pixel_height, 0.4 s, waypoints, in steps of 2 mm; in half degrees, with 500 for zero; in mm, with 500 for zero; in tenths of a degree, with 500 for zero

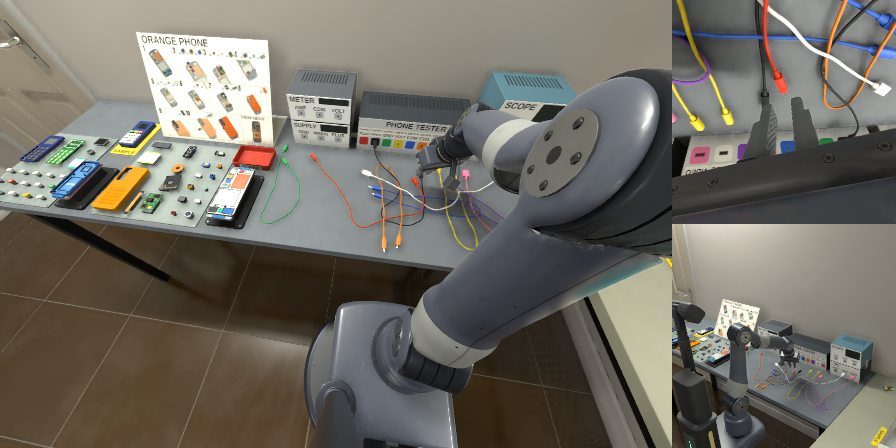R 255 464 478, -9 91 41, -98 0 -22, 18. Base. Camera 1355, 0 84 54, 100 0 0

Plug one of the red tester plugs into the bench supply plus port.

R418176426499497500499
